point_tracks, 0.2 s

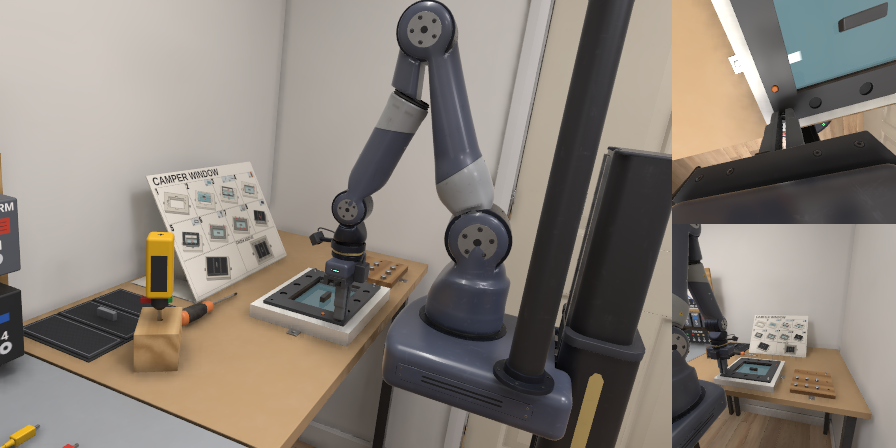R 10 181 1007, -10 96 25, 39 -19 90, 8. Base. Camera 481, 11 -96 -25
0: (346.1, 255.6, 0.977)
1: (337.2, 313.1, 0.994)
2: (342.4, 308.4, 1.019)
base: (0.000, 0.000, 0.000)

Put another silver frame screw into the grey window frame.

0: (345.7, 257.5, 0.978)
1: (337.5, 314.3, 0.999)
2: (341.3, 310.9, 1.017)
